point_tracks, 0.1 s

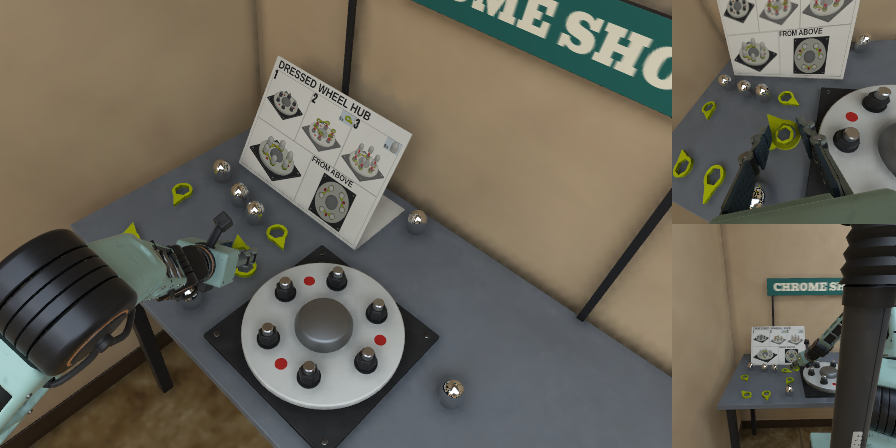R -197 55 1056, 19 -6 98, 95 26 -16, 44. Base. Camera 951, 6 -67 -74
0: (212.3, 258.0, 0.938)
1: (222.5, 246.0, 1.061)
2: (252.0, 254.5, 1.050)
base: (0.000, 0.000, 0.000)

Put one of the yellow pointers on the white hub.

0: (230.2, 270.4, 0.913)
1: (244.0, 257.6, 1.035)
2: (269.0, 266.5, 1.024)
